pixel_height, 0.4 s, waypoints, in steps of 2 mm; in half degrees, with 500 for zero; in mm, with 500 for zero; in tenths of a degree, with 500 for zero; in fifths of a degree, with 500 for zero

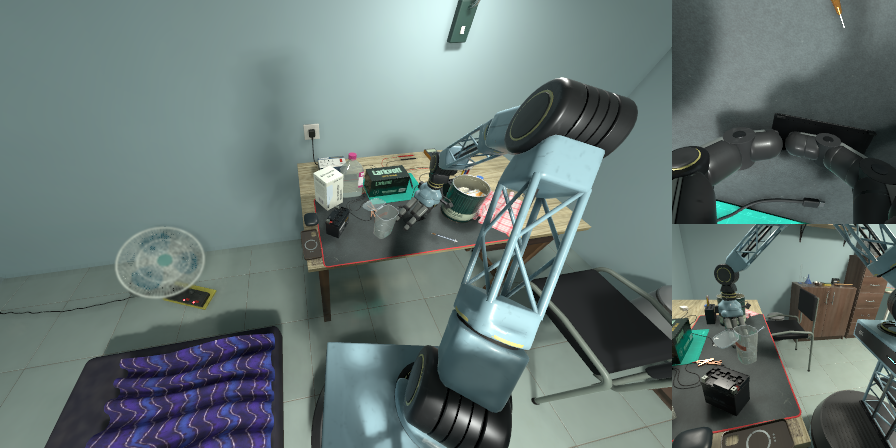R 389 742 719, -3 100 2, -85 -2 -53, 2, tips 0 -14 158, 30 125 157, 0 11 161, -30 125 157. Base. Head 2 48. Camera 1498, 0 74 67, 100 0 0

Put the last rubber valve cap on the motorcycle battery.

R420213382500500500498t500501498i500490508m500496497r500491508 B500500500 E500500
